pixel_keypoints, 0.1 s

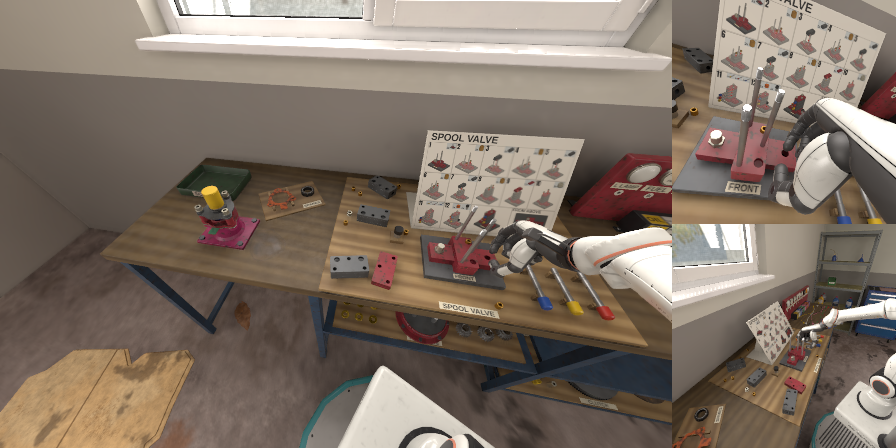R 430 98 621, -24 56 79, 45 -66 60, 13, tips 24 42 155, 25 91 157, 9 62 105, -14 57 94, -30 55 84. Base. Camera 607, 0 -69 -73

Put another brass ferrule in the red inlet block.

R695529478654564492656554482t500500500i500500500m500500500r500500500l500500500 B500500500
